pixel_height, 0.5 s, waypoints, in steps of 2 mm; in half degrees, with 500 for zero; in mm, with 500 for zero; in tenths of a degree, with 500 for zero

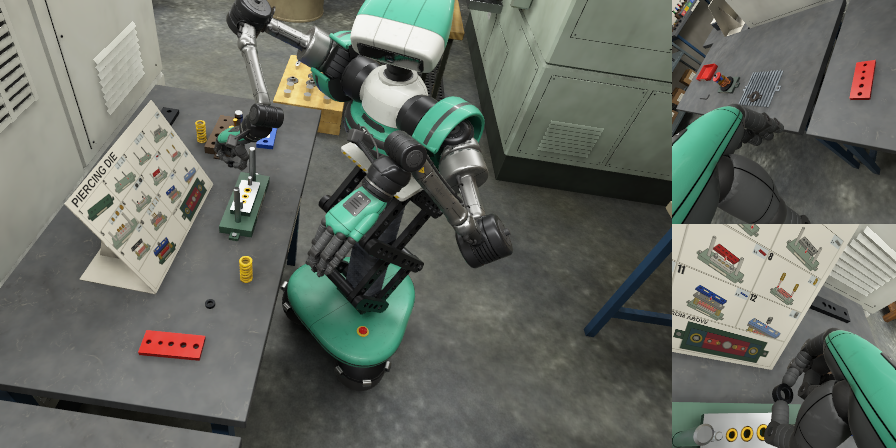R -190 826 1016, 0 100 1, -84 -1 54, 7, tips 18 30 107, 18 61 109, 6 44 71, -10 40 63, -22 40 57. L 75 660 596, 0 100 0, 78 0 63, 96, tips 15 12 123, 21 -106 124, 4 -106 125, -13 -107 122, -28 -104 102. Base. Camera 1849, 8 70 71, 99 -11 0

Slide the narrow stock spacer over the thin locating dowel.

R240196470499479500498t500501499i500498499m500500500r500500500l500499501 L337247594500500500500 B500500500
